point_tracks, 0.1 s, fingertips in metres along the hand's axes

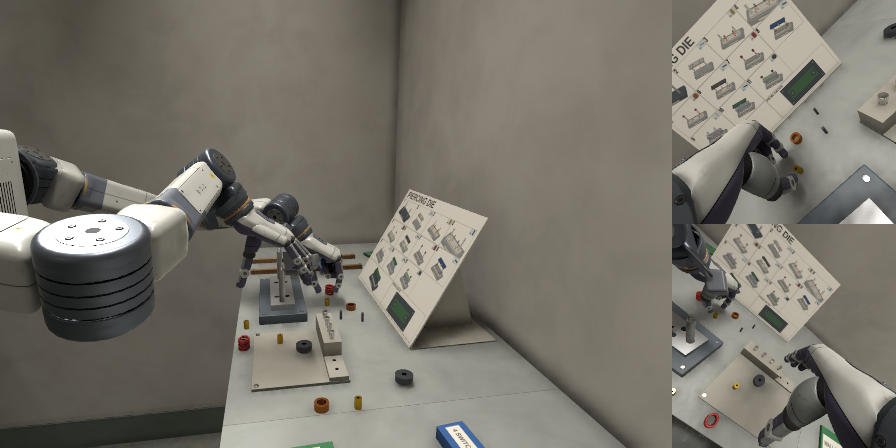R -116 101 773, 0 98 22, 97 -6 24, 96, tips 15 -12 123, 21 106 124, 4 106 125, -13 107 122, -28 104 102. L -22 158 1040, 3 98 22, -100 3 1, 15, tips 15 -26 125, 15 -68 126, 6 -43 74, -10 -40 66, -22 -39 60. Base. Camera 1209, 0 -98 -22
0: (270.2, 214.1, 0.747)
1: (240.6, 280.5, 0.758)
2: (303.5, 274.9, 0.787)
3 thumb: (0.015, -0.012, 0.123)
4 index: (0.021, 0.106, 0.124)
5 middle: (0.004, 0.106, 0.125)
6 ring: (-0.013, 0.107, 0.122)
7 little: (-0.028, 0.104, 0.102)
10: (324.1, 239.9, 1.015)
11: (319.1, 286.6, 1.041)
12: (333.0, 286.2, 1.040)
13 thumb: (0.015, -0.026, 0.125)
14 index: (0.015, -0.068, 0.126)
15 middle: (0.006, -0.043, 0.074)
16 ring: (-0.010, -0.040, 0.066)
17 little: (-0.022, -0.039, 0.060)
base: (0.000, 0.000, 0.000)

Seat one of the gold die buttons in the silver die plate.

0: (270.1, 214.1, 0.747)
1: (240.5, 280.5, 0.758)
2: (303.4, 274.9, 0.787)
10: (323.9, 242.6, 1.016)
11: (320.5, 289.2, 1.042)
12: (331.7, 288.8, 1.041)
13 thumb: (0.016, -0.032, 0.123)
14 index: (0.016, -0.059, 0.124)
15 middle: (0.006, -0.043, 0.073)
16 ring: (-0.010, -0.040, 0.065)
17 little: (-0.021, -0.039, 0.059)
